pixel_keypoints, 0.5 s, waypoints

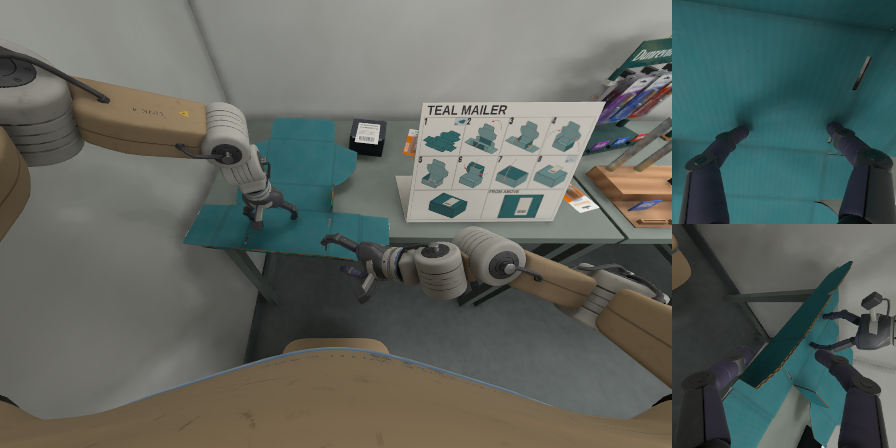R 0 75 516, -68 2 74, -49 -77 -42, 72, tips 0 -45 146, 0 44 147. L -172 -19 633, 0 38 93, -100 6 -2, 91, tips 0 58 147, 0 -49 147. Base. Head 0 55. Camera 527, 0 -57 -82

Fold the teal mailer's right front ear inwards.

R540507557510535542489489550t500500500i500500500 L427462514418494512461491511t500503500i500490500 B500500500
